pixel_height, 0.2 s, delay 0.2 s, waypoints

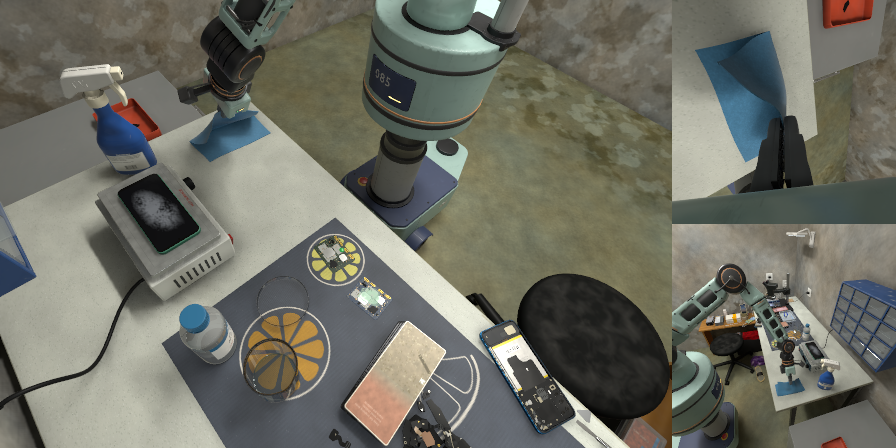R -214 528 612, -31 88 35, -59 -47 66, 2. Camera 579, 6 84 54, 100 -7 0

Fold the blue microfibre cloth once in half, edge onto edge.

R227120041508502506503
